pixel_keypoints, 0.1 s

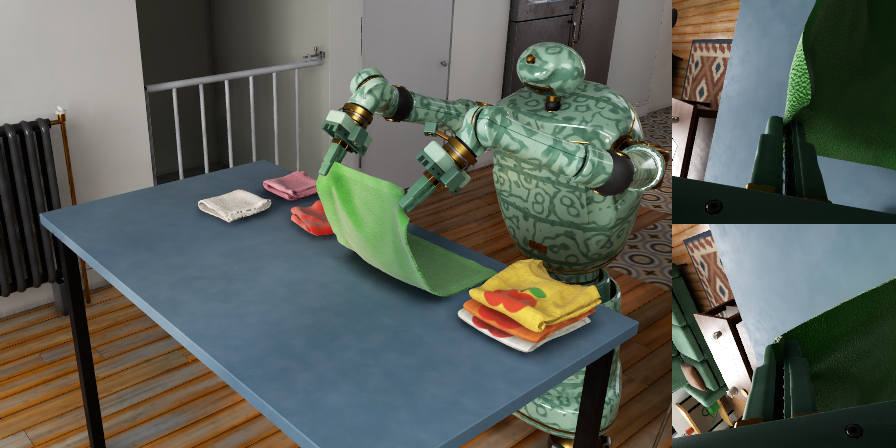R -20 -113 1588, -47 87 -13, 57 41 71, 3. L 137 -39 1419, -71 69 16, 57 42 71, 4. Base. Camera 1553, 0 -92 -40

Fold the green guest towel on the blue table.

R514349500487418501491423498 L614403499571472497567465500 B500500500
